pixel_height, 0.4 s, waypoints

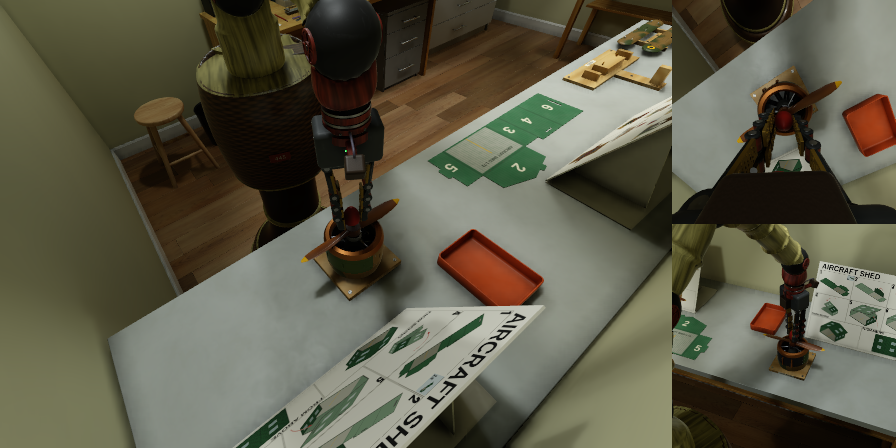R -3 413 370, 0 100 0, 99 0 13, 28. Base. Camera 567, -6 77 64, 100 7 0

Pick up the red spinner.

R351212149500500500472 B500500500
